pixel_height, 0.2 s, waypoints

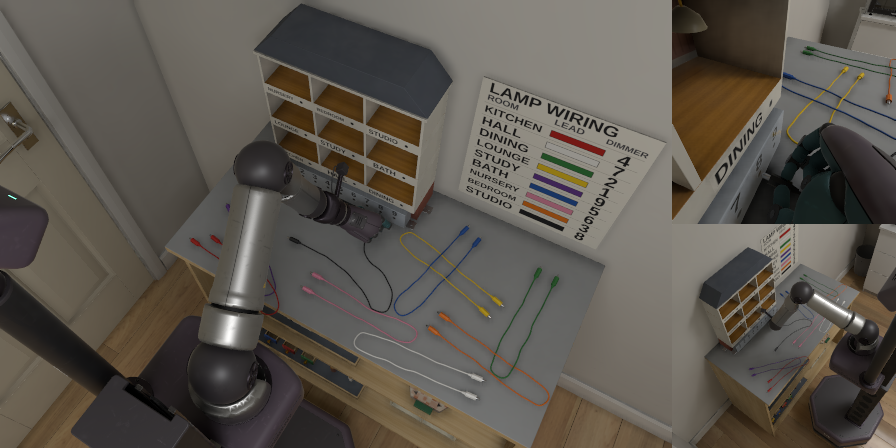R 41 1311 812, 24 87 43, 88 -1 -48, 0, tips 19 36 106, 19 56 108, 7 45 62, -10 43 55, -22 43 50. Base. Camera 1327, -4 85 52, 100 5 0

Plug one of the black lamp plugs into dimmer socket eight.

R376220015500499500500t501509496i502491494m500499501r500500500l501500500 B500500500
